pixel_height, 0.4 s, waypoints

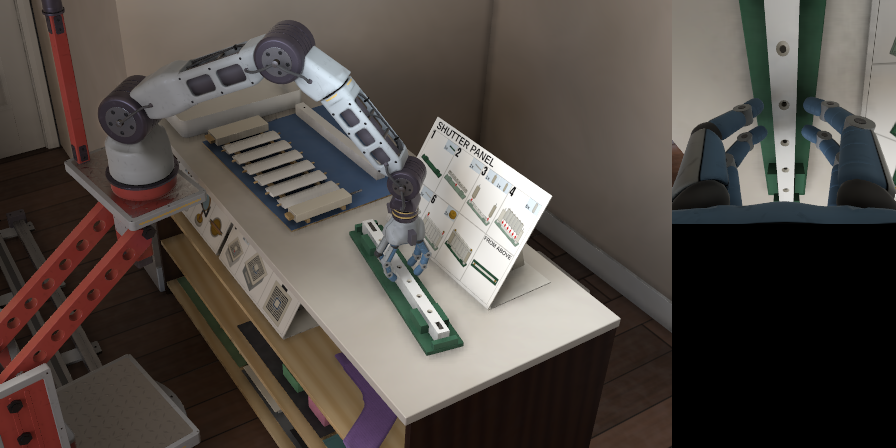R 149 1348 1694, 0 100 0, 94 0 35, 44, tips 19 -30 146, 18 30 146, -18 29 146, -18 -29 146. Base. Camera 1404, 0 58 81, 100 0 0

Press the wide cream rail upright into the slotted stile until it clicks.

R387240096500512500527t500486500i500514500m500514500r500486500 B500500500
